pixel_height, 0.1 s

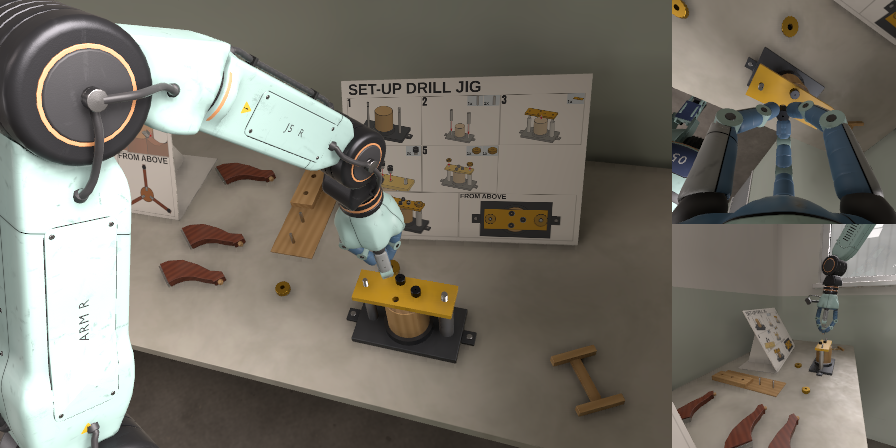R -55 719 538, 7 99 9, 96 -4 -29, 11, tips 0 -15 146, 11 6 147, -12 6 146. Base. Camera 904, -13 75 65, 99 17 0

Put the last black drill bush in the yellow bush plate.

R390281157491504506489t500508496i490494495m509494495 B500500500
